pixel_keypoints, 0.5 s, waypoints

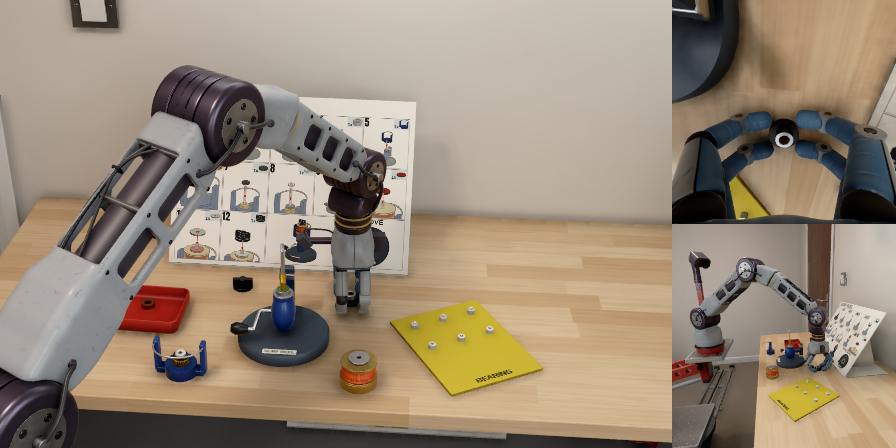R 24 133 1687, -2 87 50, -5 -50 86, 22, tips 18 -19 130, 18 19 131, -18 20 130, -18 -20 130. Camera 952, 1 -87 -50

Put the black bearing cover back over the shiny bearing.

R515525500514623504513610496t500507500i500490500m500490500r500510500
